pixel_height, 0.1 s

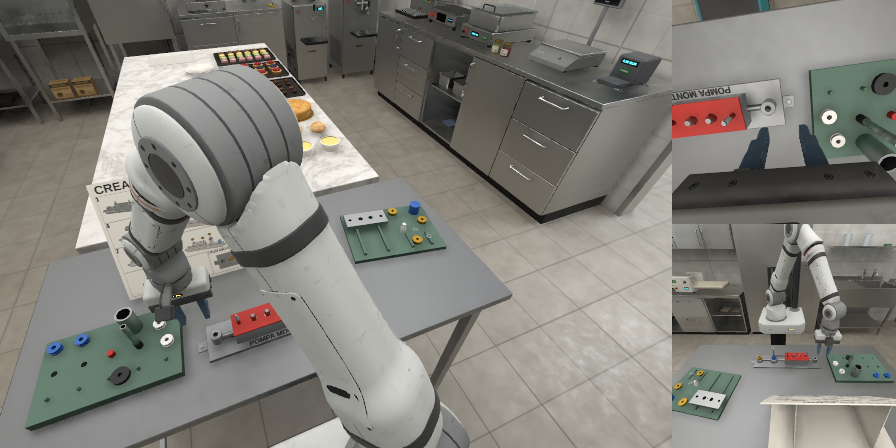R -301 613 370, 0 100 0, -94 0 -33, 38. Base. Camera 715, 0 68 73, 100 0 0

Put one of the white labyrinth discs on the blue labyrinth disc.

R187316100500481500500
